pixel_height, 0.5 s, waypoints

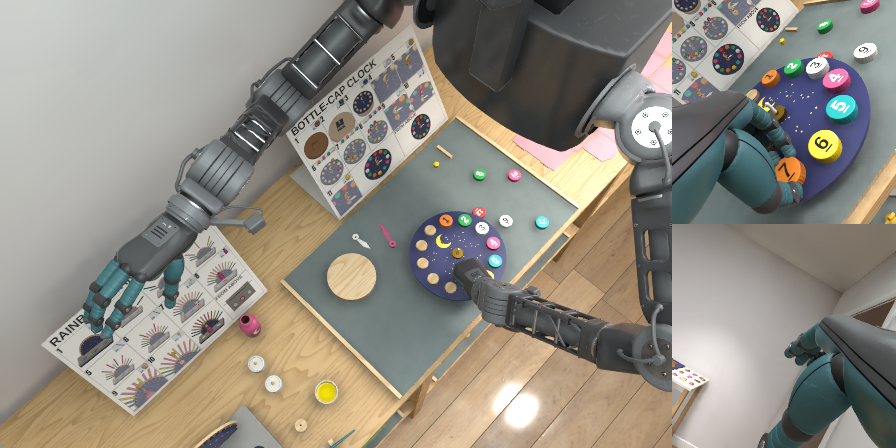R -329 790 232, -40 67 -62, -44 -74 -52, 96, tips 15 -12 123, 21 106 124, 4 106 125, -13 107 122. L 208 1380 456, 0 100 0, 38 0 -93, 23, tips 15 -27 124, 24 -65 125, 5 -65 125, -10 -42 56. Base. Camera 1439, -7 91 41, 100 8 0

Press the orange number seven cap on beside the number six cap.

R138312649t500500500i500500500r500500500 L470286052500499500485t501471489i498515495m500515494r500499499
